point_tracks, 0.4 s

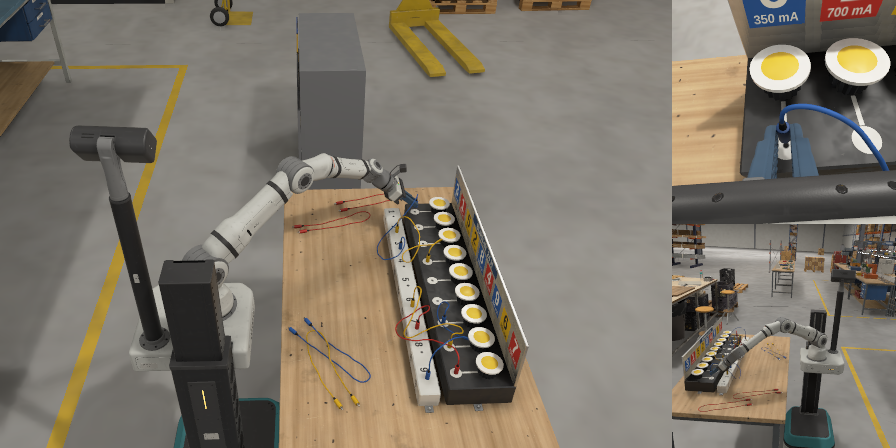R 292 -81 2320, 75 50 44, 5 61 -79, 12. Base. Camera 1480, 1 -79 -62
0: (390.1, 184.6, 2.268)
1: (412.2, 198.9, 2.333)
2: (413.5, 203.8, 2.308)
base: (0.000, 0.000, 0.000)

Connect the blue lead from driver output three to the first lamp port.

0: (389.9, 185.3, 2.269)
1: (412.3, 200.5, 2.329)
2: (413.1, 203.7, 2.313)
